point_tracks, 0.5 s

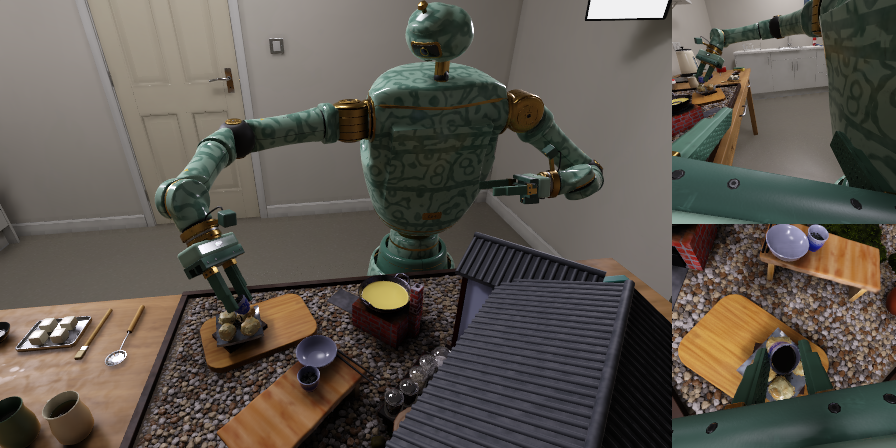R -177 139 671, 49 87 -2, -35 18 -92, 33. L 392 -91 941, -99 6 11, 9 -23 97, 110. Camera 1348, -3 -87 -49
0: (205.4, 241.8, 0.673)
1: (245.6, 294.6, 0.695)
2: (228.3, 305.3, 0.647)
10: (539.4, 183.7, 0.928)
11: (482.1, 183.9, 1.005)
12: (498.1, 190.7, 0.878)

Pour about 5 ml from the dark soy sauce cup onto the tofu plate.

0: (201.1, 247.4, 0.682)
1: (247.2, 295.3, 0.694)
2: (229.7, 306.0, 0.649)
10: (539.4, 183.8, 0.928)
11: (482.2, 183.9, 1.004)
12: (498.1, 190.8, 0.878)
